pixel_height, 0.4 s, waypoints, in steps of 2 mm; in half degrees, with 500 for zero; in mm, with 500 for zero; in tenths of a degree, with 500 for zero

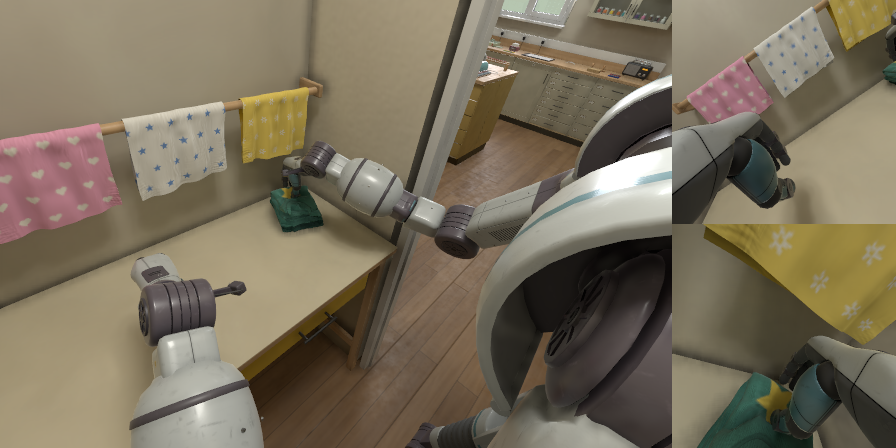R -85 643 1005, -10 98 18, -42 -21 88, 43, tips 21 26 153, 30 90 154, 6 90 154. L -285 570 437, -24 94 25, 64 34 -68, 23, tips 21 -37 153, 29 -80 155, 6 -80 154. Base. Camera 1526, 7 61 79, 99 -12 0

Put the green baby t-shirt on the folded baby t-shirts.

R290188442501500501499t500501500i500499500m500501500 L162297479499499500501t500500500m500500500 B500500500
